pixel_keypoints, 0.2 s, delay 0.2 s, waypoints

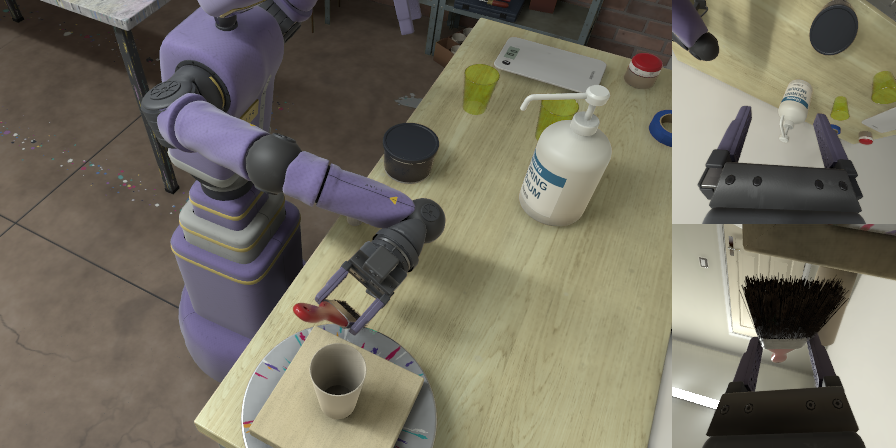R 6 110 741, -65 64 -42, 74 65 -16, 48. L 109 -302 851, 27 83 50, 25 -56 79, 68. Camera 801, 0 -64 -77

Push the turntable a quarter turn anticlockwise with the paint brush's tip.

R559551521487620522521665524 L555102500
